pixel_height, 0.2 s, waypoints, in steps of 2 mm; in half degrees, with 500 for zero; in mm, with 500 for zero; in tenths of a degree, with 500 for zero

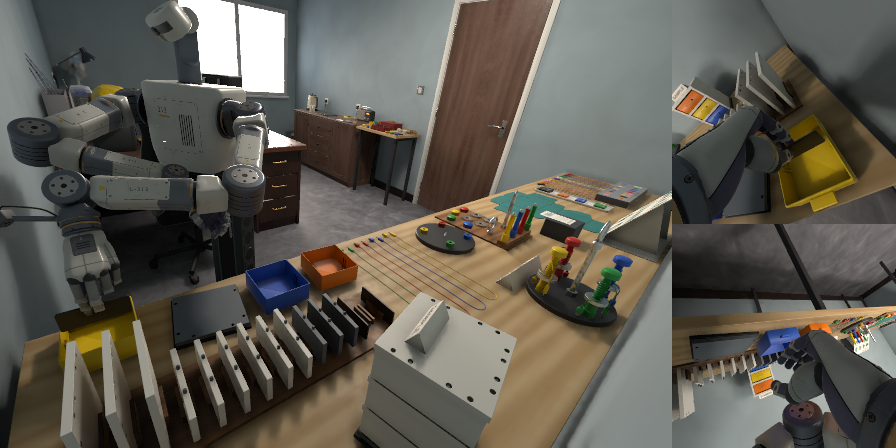R -315 404 726, 46 -1 -89, 63 71 32, 27, tips 15 26 125, 21 67 125, 4 68 125, -12 69 122, -28 71 109. L -431 433 449, 4 100 -5, -62 7 78, 0, tips 14 -39 124, 24 -52 126, 6 -53 125, -10 -43 56, -22 -42 51. Base. Camera 1314, 4 44 90, 100 -8 0

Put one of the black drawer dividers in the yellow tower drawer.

R207229455500500500499t500500500i500500500m500500499r500500500l500500500 L093308436499499499500t501484494i498510496m500507496r500501501l501500500 B500500500
